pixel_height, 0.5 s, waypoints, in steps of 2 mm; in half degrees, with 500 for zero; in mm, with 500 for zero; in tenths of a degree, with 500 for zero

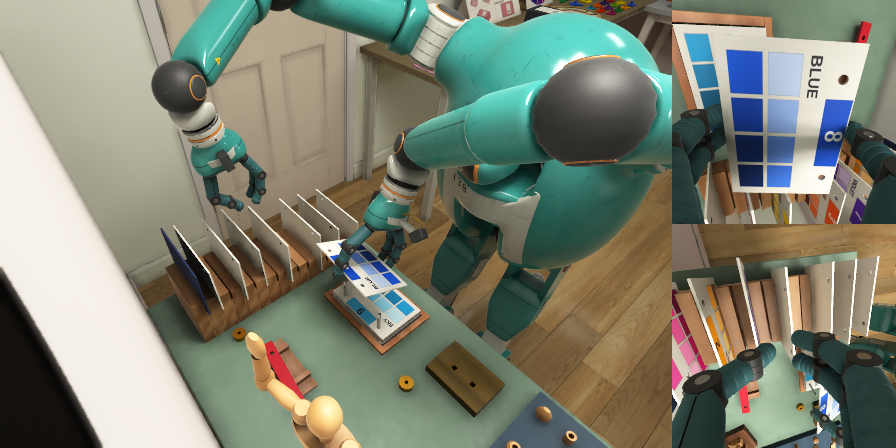R -173 478 585, 21 97 13, 80 -25 55, 13, tips 0 -16 146, 12 15 147, -12 15 146. L 44 570 503, -34 92 -21, -75 -40 -53, 100, tips 0 61 145, 12 -56 146, -12 -57 146. Base. Camera 1472, -1 68 73, 100 1 0

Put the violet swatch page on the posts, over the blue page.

R225199483485494523499t500500500i500500500m500500500 L378273435522493466486t500494501i500505501m500504501
